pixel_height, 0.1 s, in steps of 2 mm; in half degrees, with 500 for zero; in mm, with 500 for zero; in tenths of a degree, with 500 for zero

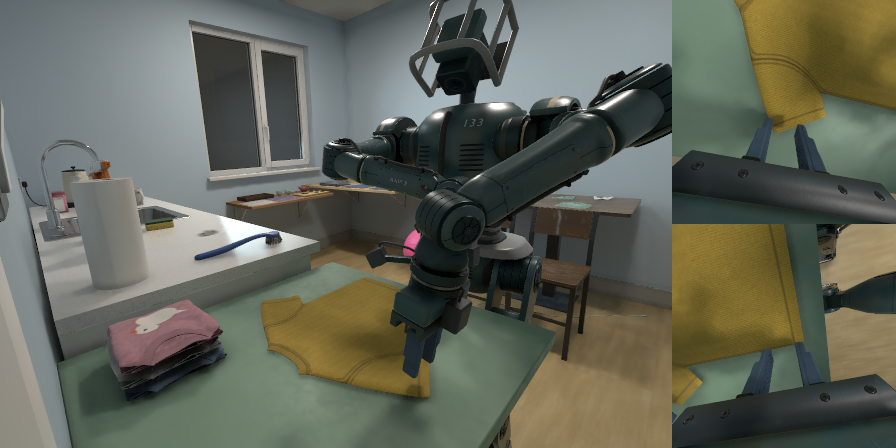R 219 302 604, 0 100 0, 72 0 70, 32. L 103 293 402, -12 98 13, 72 -1 70, 32. Base. Camera 1182, -1 23 97, 100 5 0

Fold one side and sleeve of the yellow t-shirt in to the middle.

R451297439 L418359443
